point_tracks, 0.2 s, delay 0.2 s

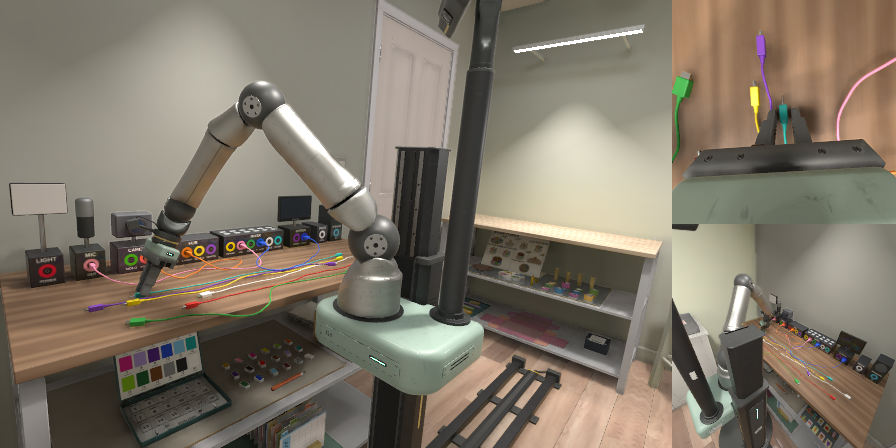R -485 164 889, -35 92 -15, -71 -16 68, 21. Base. Camera 364, 6 -98 -17
0: (162.8, 243.6, 0.907)
1: (145.2, 290.4, 0.875)
2: (139.8, 285.7, 0.903)
base: (0.000, 0.000, 0.000)

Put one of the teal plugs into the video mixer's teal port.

0: (162.5, 244.3, 0.907)
1: (143.5, 289.9, 0.883)
2: (140.8, 287.5, 0.896)
